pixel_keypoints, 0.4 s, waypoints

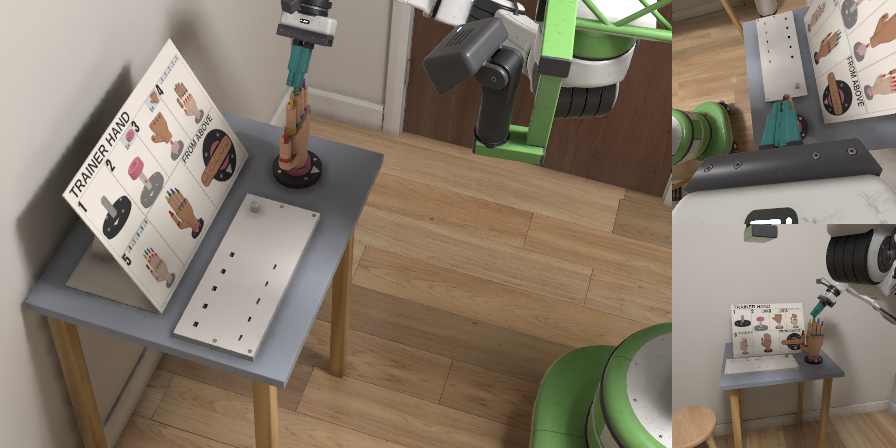R -74 -262 2041, -23 96 18, -95 -26 19, 1. Base. Camera 1641, 3 -65 -76

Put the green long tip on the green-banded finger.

R473192503463290503454288503 B500500500
